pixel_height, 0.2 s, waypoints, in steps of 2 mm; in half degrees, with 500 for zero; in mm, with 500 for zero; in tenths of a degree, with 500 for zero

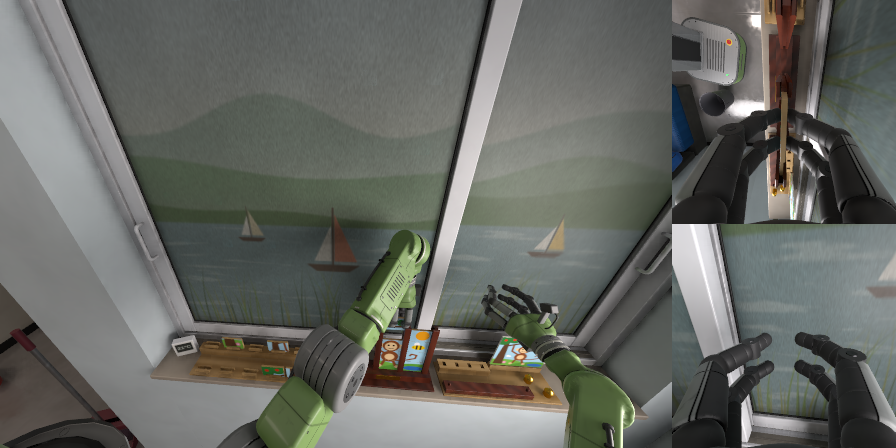R 450 459 471, -5 0 100, 100 0 5, 25, tips 19 -21 146, 18 20 146, -18 20 146, -18 -20 147. L 178 551 462, 0 100 1, 7 -1 100, 0, tips 19 7 146, 18 -8 147, -18 -8 146, -18 7 146. Base. Camera 1723, 0 45 89, 100 0 0

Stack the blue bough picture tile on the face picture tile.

R496293632500501500499t500500500i500500500m500500500r500500500 L395320583500500498501t500487494i500520490m500519490r500481490 B500500500
